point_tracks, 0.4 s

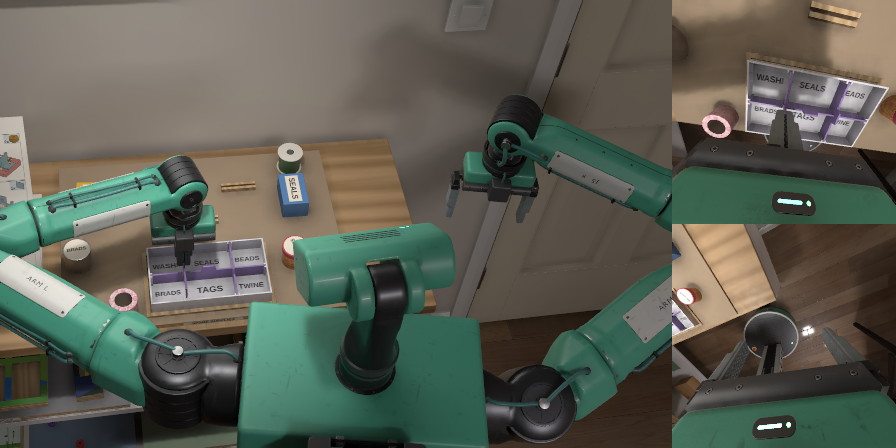R 251 -21 1679, -10 62 78, 99 8 6, 110. L -279 62 1822, -11 63 77, 98 -8 20, 2. Base. Camera 1570, 10 -62 -78
0: (500.4, 162.8, 1.585)
1: (446.0, 207.3, 1.675)
2: (522.0, 213.7, 1.682)
10: (181.5, 215.3, 1.730)
11: (188.4, 256.2, 1.824)
12: (176.4, 257.2, 1.820)
base: (0.000, 0.000, 0.000)

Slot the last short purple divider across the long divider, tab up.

0: (500.3, 162.9, 1.585)
1: (445.9, 207.3, 1.674)
2: (521.9, 213.7, 1.682)
10: (181.8, 221.5, 1.744)
11: (188.2, 261.8, 1.839)
12: (177.3, 262.7, 1.835)
